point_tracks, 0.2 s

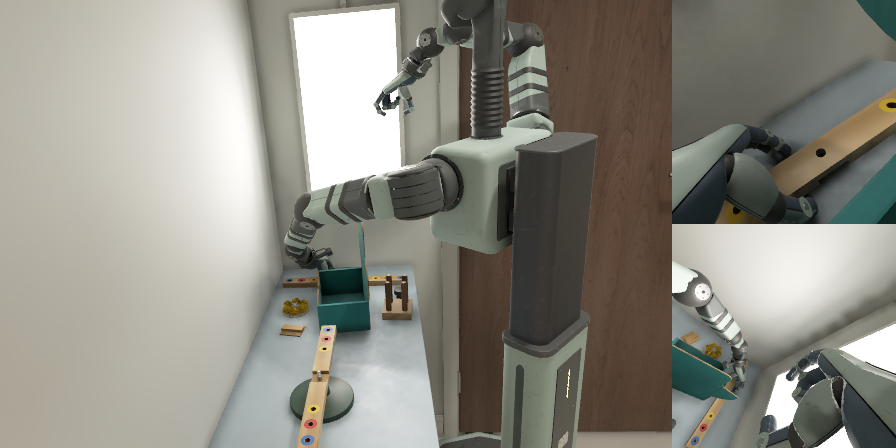R 155 -283 1295, 8 94 34, -95 -3 32, 29, tips 13 11 91, 14 68 92, 5 37 62, -8 34 55. L -11 180 1579, 49 84 25, -11 35 -93, 52, tips 12 -7 104, 20 -72 106, 6 -72 105, -9 -34 55. Base. Camera 720, -8 -94 -34
0: (391.7, 68.1, 1.255)
1: (403.0, 115.2, 1.287)
2: (384.7, 116.0, 1.303)
3: (0.013, 0.011, 0.091)
4: (0.014, 0.068, 0.092)
5: (0.005, 0.037, 0.062)
6: (-0.008, 0.034, 0.055)
10: (313.0, 248.3, 1.548)
11: (330.3, 284.2, 1.545)
12: (332.9, 274.0, 1.613)
13: (0.012, -0.007, 0.104)
14: (0.020, -0.072, 0.106)
15: (0.006, -0.072, 0.105)
16: (-0.009, -0.034, 0.055)
base: (0.000, 0.000, 0.000)

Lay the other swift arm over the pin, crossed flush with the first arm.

0: (391.6, 68.1, 1.255)
1: (402.9, 115.2, 1.288)
2: (384.6, 116.0, 1.303)
6: (-0.008, 0.034, 0.054)
10: (312.9, 248.5, 1.549)
11: (330.4, 283.7, 1.550)
12: (332.6, 274.9, 1.608)
13: (0.012, -0.013, 0.104)
14: (0.020, -0.068, 0.106)
15: (0.006, -0.067, 0.105)
16: (-0.009, -0.034, 0.054)
